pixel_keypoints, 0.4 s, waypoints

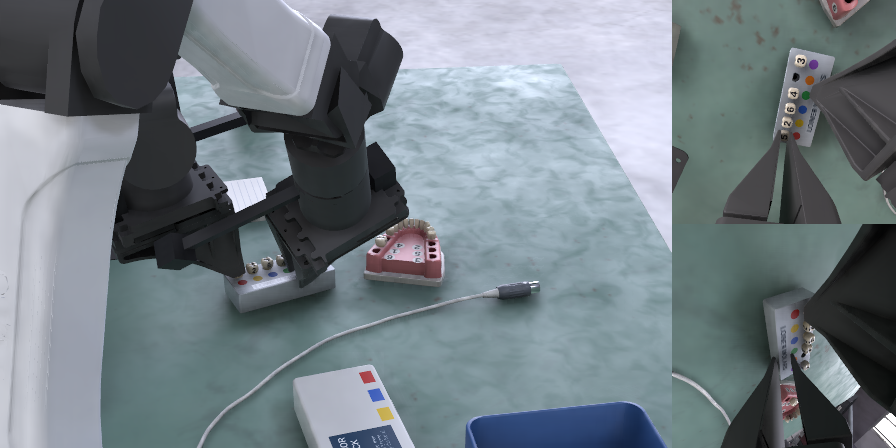R -31 40 915, 7 43 90, -52 -75 40, 15. L -88 32 917, 17 82 54, 42 44 -80, 8. Camera 1359, -3 -88 -48

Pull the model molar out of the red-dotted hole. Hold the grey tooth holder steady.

R446475500472589501453548499 L364368498401558502393541495
